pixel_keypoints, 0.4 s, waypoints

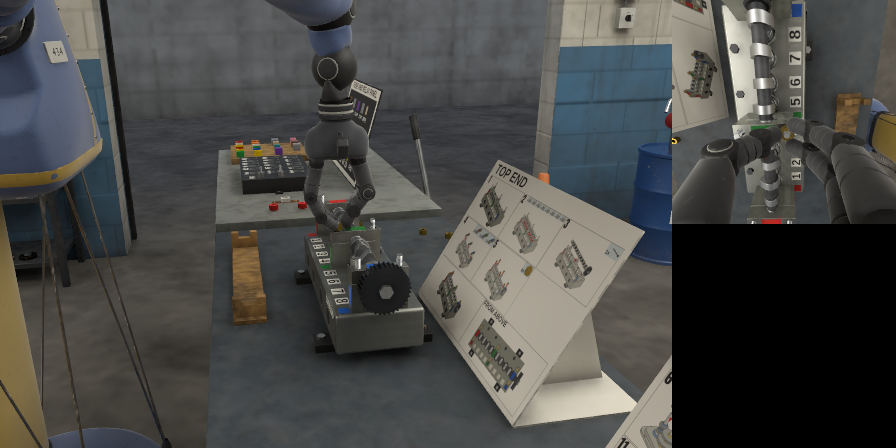R 5 -12 1094, 3 95 32, -100 5 -6, 4, tips 0 -14 176, 15 13 178, -15 12 177. Base. Camera 513, -2 -95 -31

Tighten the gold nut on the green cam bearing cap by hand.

R499392497504491491497488503t500507497i500495498m500498499
